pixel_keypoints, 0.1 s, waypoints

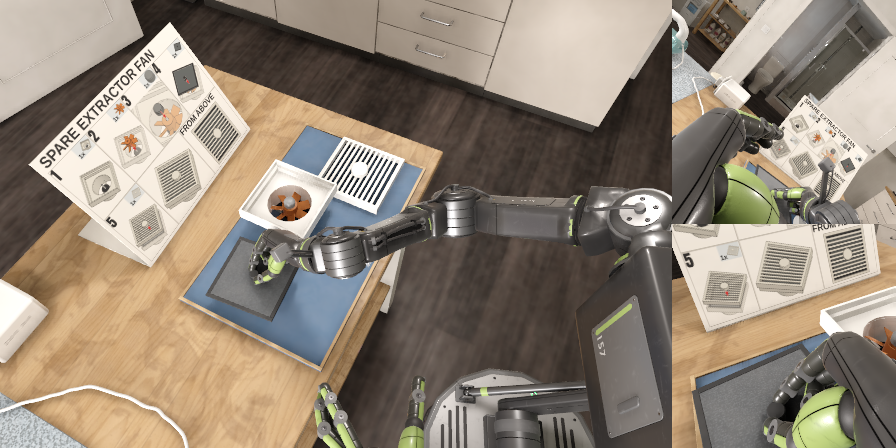R -152 90 946, -57 63 52, -39 -77 50, 5, tips 15 31 125, 16 58 126, 6 44 69, -10 40 61, -21 39 55. L 45 204 612, -12 -77 62, 99 -6 11, 96, tips 15 12 123, 21 -106 124, 4 -106 125, -13 -107 122, -28 -104 102. Camera 926, 0 -53 -85

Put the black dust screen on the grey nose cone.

R456474479425542483422529480t502515496i502485495m500500497r500501497l500500499 L553885501581737501488751501
